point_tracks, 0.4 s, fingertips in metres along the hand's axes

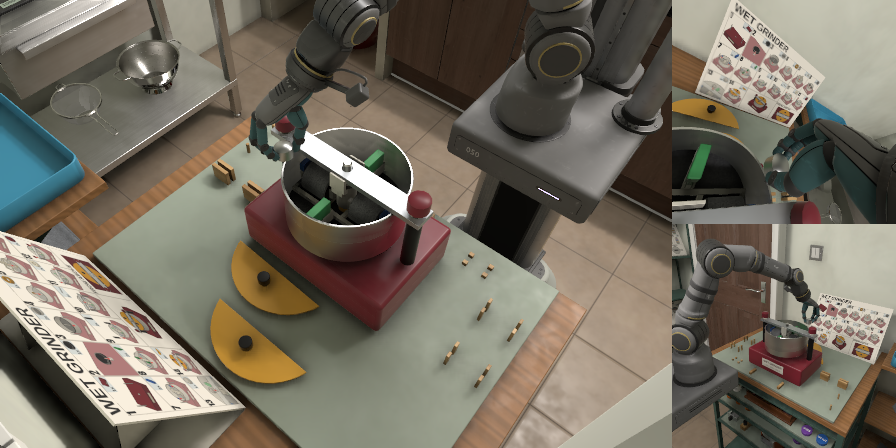R -77 -110 784, 5 59 81, -96 25 -13, 19, tips 13 22 104, 21 53 105, 6 55 105. Base. Camera 828, 0 -59 -81
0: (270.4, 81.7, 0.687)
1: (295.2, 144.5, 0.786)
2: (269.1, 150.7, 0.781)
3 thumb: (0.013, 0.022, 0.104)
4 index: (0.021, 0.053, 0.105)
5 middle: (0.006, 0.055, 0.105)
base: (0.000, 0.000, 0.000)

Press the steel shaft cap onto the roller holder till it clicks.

0: (339.9, 82.0, 0.676)
1: (351.9, 148.6, 0.772)
2: (334.8, 150.3, 0.772)
3 thumb: (0.015, 0.049, 0.094)
4 index: (0.018, 0.041, 0.100)
5 middle: (0.005, 0.040, 0.098)
